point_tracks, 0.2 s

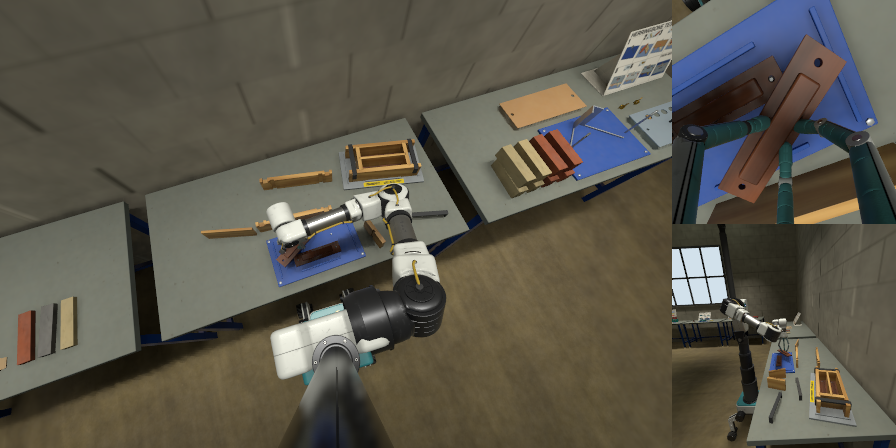R -174 81 1127, 1 36 93, -78 -58 23, 26, tips 0 -23 202, 13 11 205, -15 11 203. Base. Camera 1156, 0 -36 -93
0: (288.8, 233.1, 1.015)
1: (297.7, 245.7, 1.122)
2: (289.4, 239.1, 1.133)
3: (0.000, -0.023, 0.202)
4: (0.013, 0.011, 0.205)
5: (-0.015, 0.011, 0.203)
base: (0.000, 0.000, 0.000)

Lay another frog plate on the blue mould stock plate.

0: (289.2, 232.4, 1.017)
1: (296.7, 244.1, 1.125)
2: (291.1, 239.6, 1.132)
3: (0.000, -0.011, 0.199)
4: (0.008, 0.002, 0.203)
5: (-0.011, 0.003, 0.202)
base: (0.034, 0.002, -0.001)
